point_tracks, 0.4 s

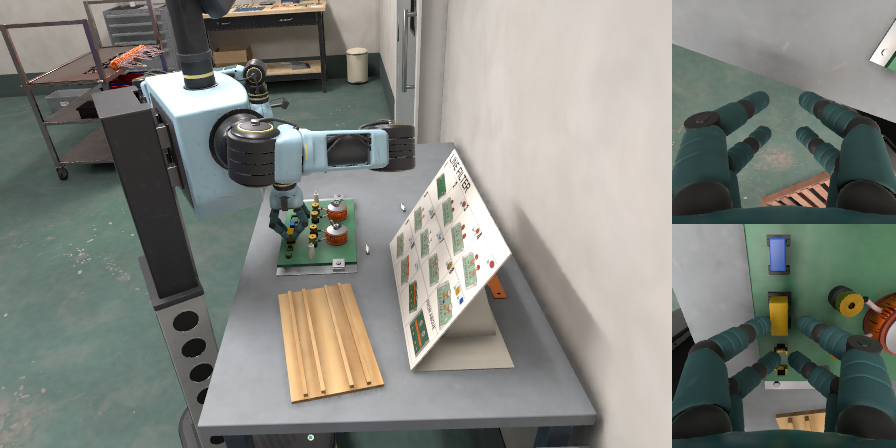R -117 19 1238, 6 85 53, 100 -5 -4, 21, tips 19 -18 131, 19 19 131, -19 11 129, -19 -11 129. L -227 -261 1521, 5 85 52, 33 48 -81, 25, tips 19 20 131, 19 -20 131, -19 -20 131, -19 20 131. Base. Camera 713, -6 -85 -53
0: (284.6, 189.6, 1.175)
1: (282.2, 230.7, 1.239)
2: (297.8, 229.9, 1.238)
3: (0.019, -0.018, 0.131)
4: (0.019, 0.019, 0.131)
5: (-0.019, 0.011, 0.129)
6: (-0.019, -0.011, 0.129)
10: (259.0, 104.7, 1.458)
11: (265.6, 143.9, 1.503)
12: (262.7, 139.1, 1.539)
13: (0.019, 0.020, 0.131)
14: (0.019, -0.020, 0.131)
15: (-0.019, -0.020, 0.131)
16: (-0.019, 0.020, 0.131)
base: (0.000, 0.000, 0.000)

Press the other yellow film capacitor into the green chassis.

0: (326.5, 172.0, 1.123)
1: (321.3, 215.6, 1.188)
2: (338.9, 215.5, 1.183)
3: (0.019, -0.020, 0.131)
4: (0.019, 0.020, 0.131)
5: (-0.019, 0.019, 0.131)
6: (-0.019, -0.019, 0.131)
10: (259.0, 104.8, 1.458)
11: (265.6, 143.9, 1.503)
12: (262.8, 139.1, 1.539)
15: (-0.019, -0.020, 0.130)
